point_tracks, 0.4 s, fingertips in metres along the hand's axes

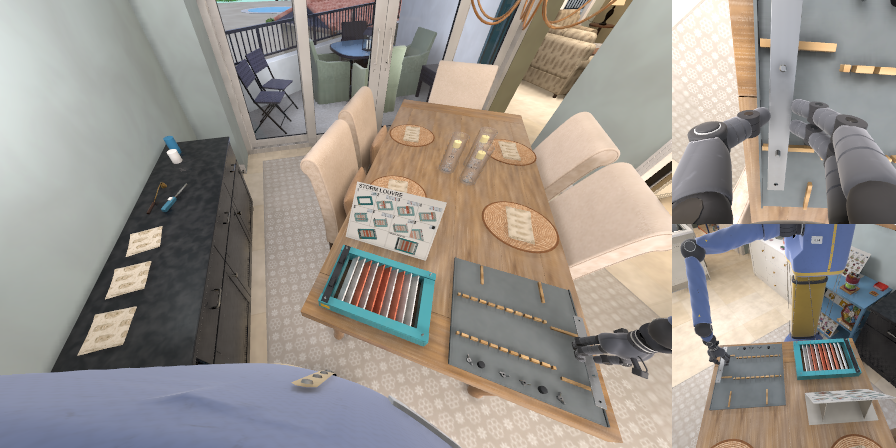R 883 460 795, 1 65 76, -93 -27 25, 26, tips 0 -30 176, 15 19 178, -15 18 178. Base. Camera 975, -1 -65 -76
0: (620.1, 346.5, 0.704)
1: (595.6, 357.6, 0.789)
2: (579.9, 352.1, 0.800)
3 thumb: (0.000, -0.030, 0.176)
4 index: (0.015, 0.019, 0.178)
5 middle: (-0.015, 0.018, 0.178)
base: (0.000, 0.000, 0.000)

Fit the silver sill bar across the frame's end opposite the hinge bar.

0: (615.6, 335.3, 0.675)
1: (588.1, 347.2, 0.762)
2: (577.1, 343.4, 0.770)
3 thumb: (0.000, -0.022, 0.175)
4 index: (0.015, 0.012, 0.176)
5 middle: (-0.015, 0.012, 0.176)
base: (0.000, 0.000, 0.001)
